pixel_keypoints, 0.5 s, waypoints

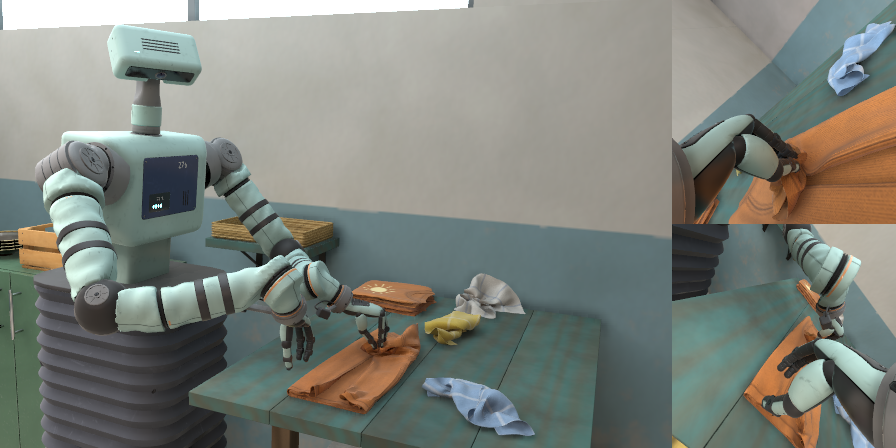R -77 258 1193, -3 99 16, 41 -14 90, 37, tips 13 15 104, 18 64 105, 3 64 105. L 94 261 1376, 29 94 18, -95 30 -4, 0, tips 13 -30 105, 18 -41 105, 4 -41 106. Base. Camera 1324, 3 -99 -16

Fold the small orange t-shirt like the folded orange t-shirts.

R460609500453706502465694498t500500500i500500500m500500500 L553584500555663499564661499t506460476i496527483m501515490 B500500500
